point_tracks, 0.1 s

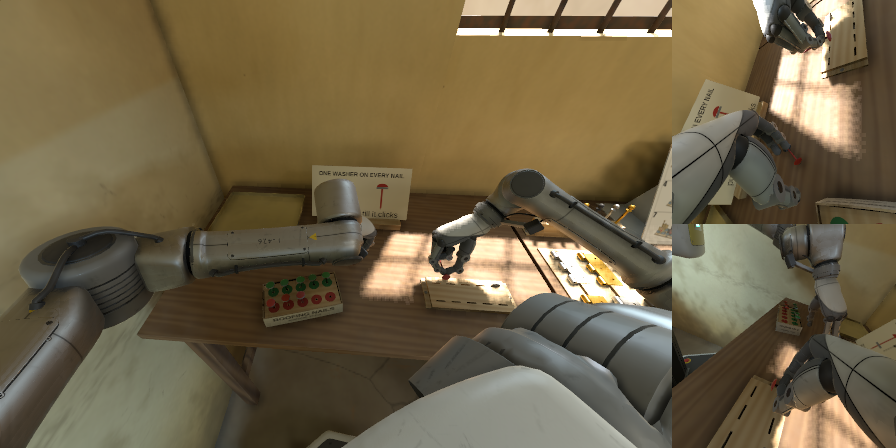R 259 115 600, -6 91 41, -100 -8 3, 0, tips 19 46 122, 19 57 123, 7 48 70, -11 46 61. L 35 76 645, -28 65 71, -75 31 -58, 57, tips 13 -14 134, 25 -87 136, 7 -87 135, -11 -43 71. Base. Head -34 43. Camera 1387, 0 -73 -68
0: (457.0, 225.8, 0.551)
1: (448.2, 271.9, 0.600)
2: (439.7, 271.2, 0.601)
3: (0.019, 0.046, 0.122)
4: (0.019, 0.057, 0.123)
5: (0.007, 0.048, 0.070)
6: (-0.011, 0.046, 0.061)
10: (366.2, 222.4, 0.560)
11: (337.7, 258.9, 0.622)
12: (359.3, 247.4, 0.667)
13: (0.013, -0.014, 0.134)
14: (0.025, -0.087, 0.136)
15: (0.007, -0.087, 0.135)
16: (-0.011, -0.043, 0.071)
base: (0.000, 0.000, 0.000)
head: (-0.601, 0.750)

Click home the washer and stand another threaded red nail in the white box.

0: (484.9, 236.0, 0.539)
1: (475.4, 283.0, 0.585)
2: (466.7, 282.4, 0.586)
3: (0.018, 0.049, 0.120)
4: (0.020, 0.055, 0.122)
10: (361.2, 218.3, 0.581)
11: (343.5, 259.3, 0.643)
12: (362.0, 243.8, 0.687)
13: (0.013, -0.015, 0.134)
